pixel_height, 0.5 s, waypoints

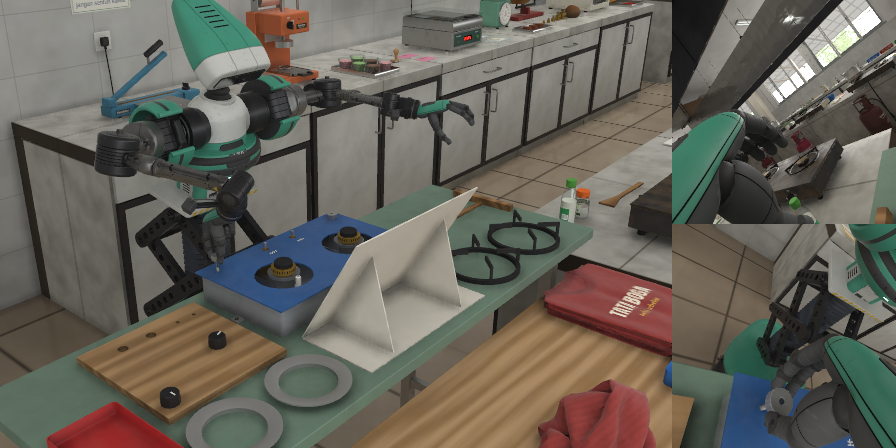R -276 758 1574, -1 100 0, -50 -1 87, 20, tips 15 29 124, 23 63 125, 6 64 125, -10 43 56, -22 42 51. L 362 646 2184, 69 71 -17, -69 71 16, 73, tips 15 -3 125, 21 -91 126, 4 -91 125, -12 -91 122, -27 -91 108. Base. Camera 872, 0 40 92, 100 0 0

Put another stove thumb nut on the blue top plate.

R216257108500500500485t502525491i498489496m500488495r500500500l500500500 L458130226500500500499t500500500i500500500m500500500r500500500l500498499 B500500500
